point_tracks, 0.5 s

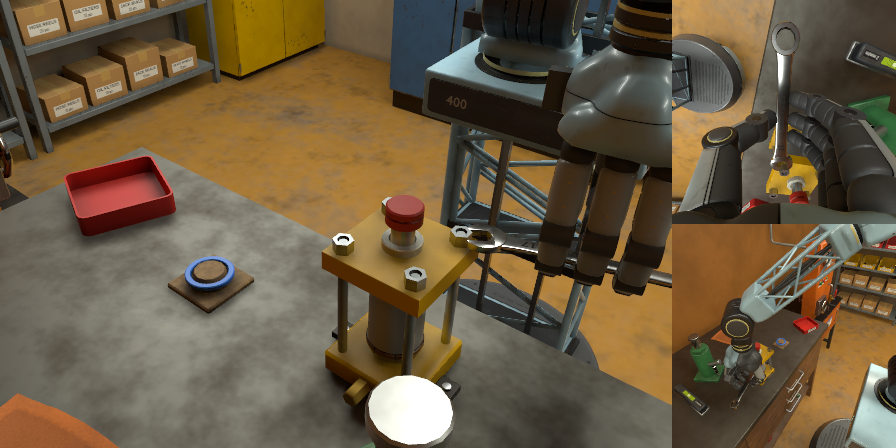R 217 26 524, -3 85 52, -41 47 -78, 12, tips 0 -21 176, 30 14 177, 0 15 177, -30 15 177. Base. Camera 1398, 0 -81 -58
0: (629.8, 120.3, 0.461)
1: (592.3, 243.7, 0.537)
2: (588.9, 263.0, 0.511)
3: (0.000, -0.021, 0.176)
4: (0.030, 0.014, 0.177)
5: (0.000, 0.015, 0.177)
6: (-0.030, 0.015, 0.177)
base: (0.000, 0.000, 0.000)

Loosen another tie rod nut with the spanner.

0: (652.1, 122.0, 0.457)
1: (610.4, 249.8, 0.527)
2: (608.8, 261.9, 0.512)
3: (0.000, 0.000, 0.167)
4: (0.030, 0.001, 0.171)
5: (0.000, 0.006, 0.174)
6: (-0.030, 0.003, 0.172)
base: (0.000, 0.000, -0.001)
